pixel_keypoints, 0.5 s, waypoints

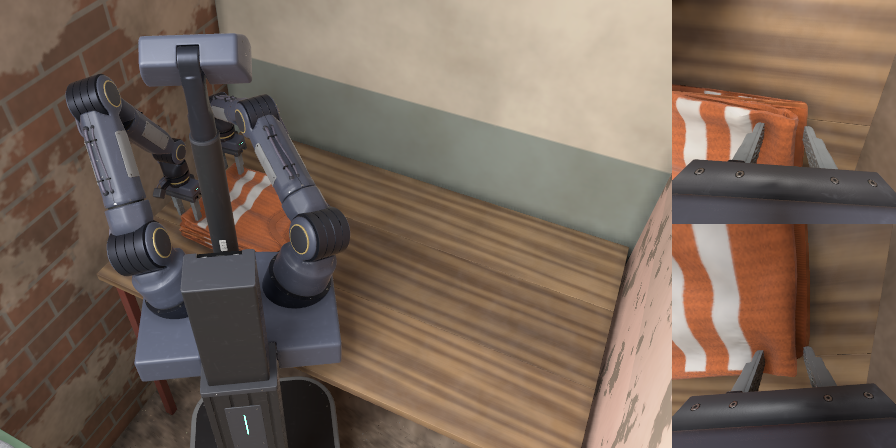R -321 -175 1933, 8 73 68, -89 -25 38, 50. L -422 -32 1793, 8 73 68, -89 -26 38, 50. Base. Camera 1340, 0 -70 -71

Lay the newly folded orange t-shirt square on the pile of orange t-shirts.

R389356489407409489384400490 L342425490341468492363479490
